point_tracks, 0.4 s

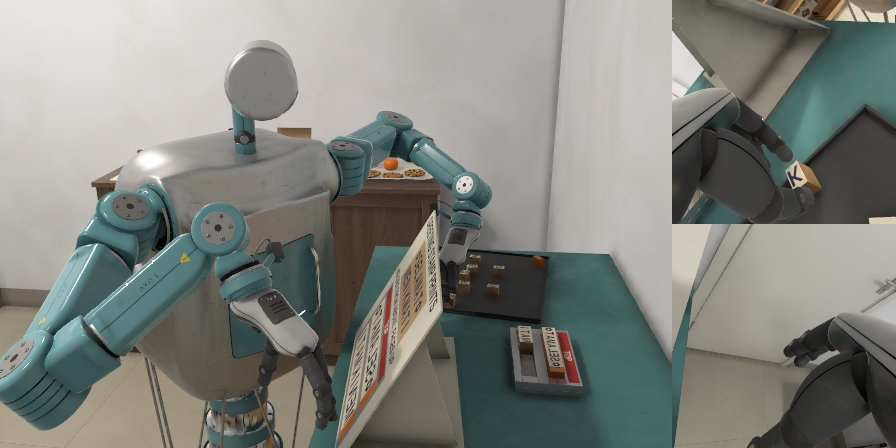R -52 213 847, 3 95 32, 71 21 -68, 96, tips 15 -12 123, 21 106 124, 4 106 125. L 243 143 1443, 3 95 32, 41 -30 86, 17, tips 15 -24 124, 15 -69 125, 7 -43 74. Base. Camera 650, -3 -95 -32
0: (288.5, 307.0, 0.808)
1: (263.8, 377.4, 0.886)
2: (326.0, 412.8, 0.807)
3: (0.015, -0.012, 0.123)
4: (0.021, 0.106, 0.124)
5: (0.004, 0.106, 0.125)
10: (450.9, 237.4, 1.404)
11: (451.6, 287.1, 1.459)
12: (447.0, 294.0, 1.427)
13: (0.015, -0.024, 0.124)
14: (0.015, -0.069, 0.125)
15: (0.007, -0.043, 0.074)
base: (0.000, 0.000, 0.000)

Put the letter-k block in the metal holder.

0: (288.5, 307.0, 0.808)
1: (263.9, 377.4, 0.886)
2: (326.0, 412.8, 0.807)
10: (451.0, 241.0, 1.406)
11: (451.5, 291.0, 1.458)
12: (447.6, 296.9, 1.431)
13: (0.015, -0.028, 0.124)
14: (0.015, -0.065, 0.125)
15: (0.007, -0.044, 0.074)
